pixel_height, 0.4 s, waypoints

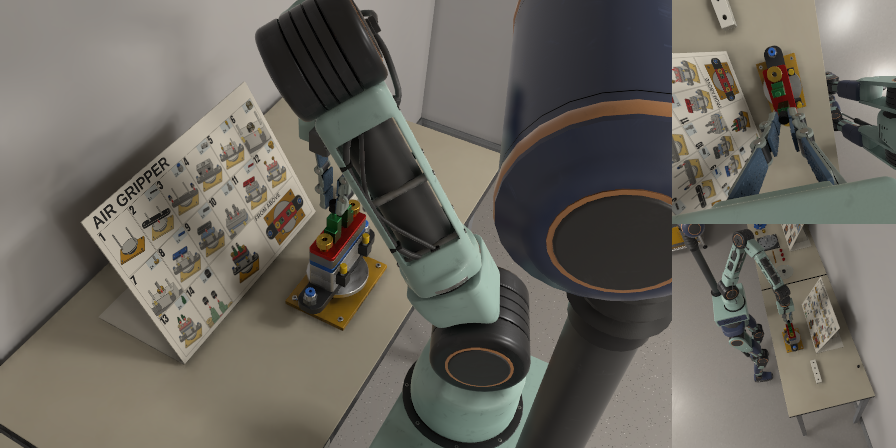R 9 816 846, 0 100 0, 87 0 -50, 16. Base. Camera 1054, 1 72 69, 100 -1 0

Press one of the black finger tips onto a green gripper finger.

R333198236500500500493 B500500500
